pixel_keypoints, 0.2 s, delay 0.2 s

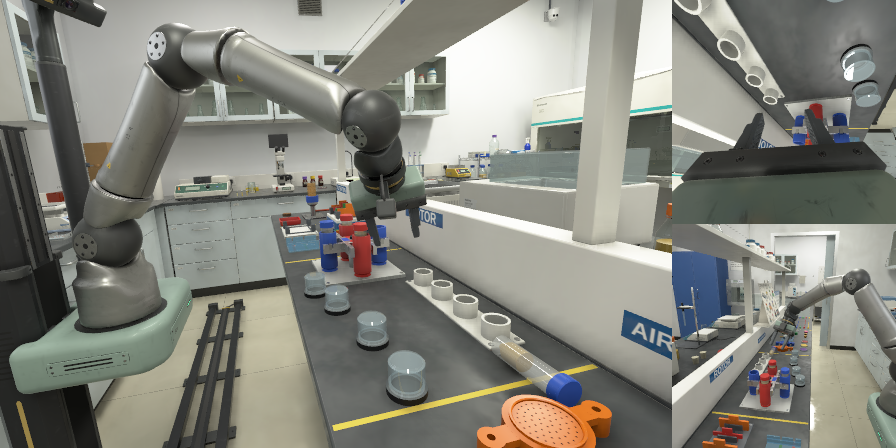R 106 17 586, 27 68 68, -96 23 14, 58. Camera 283, -5 -98 -20

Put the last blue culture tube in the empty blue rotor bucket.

R589445404623538375575558359
